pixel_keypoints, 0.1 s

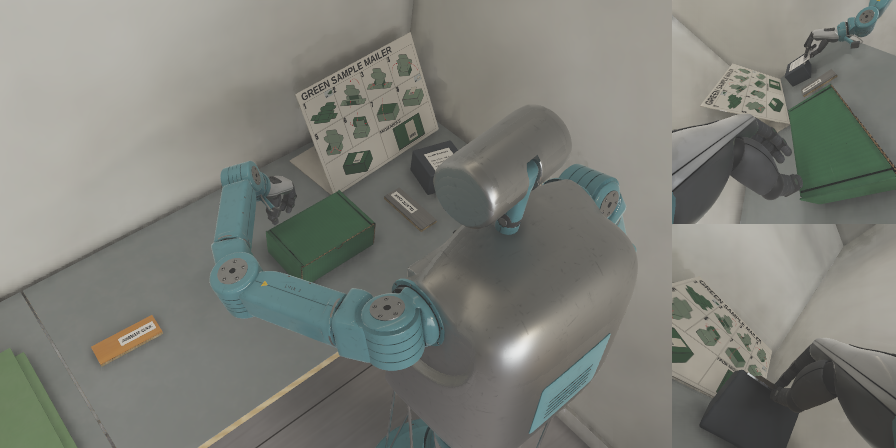R 314 -131 1817, -35 -36 86, -4 -92 -40, 0, tips 15 40 124, 16 53 126, 6 44 72. L -130 -24 1618, -1 66 75, -53 64 -56, 30, tips 15 -25 124, 21 -69 125, 4 -69 126. Base. Camera 2181, 1 -66 -75

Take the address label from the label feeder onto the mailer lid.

R641443495617426495617416495t501506498i501492497m500500498 L442430500t500500500i500500500m500500500 B500500500
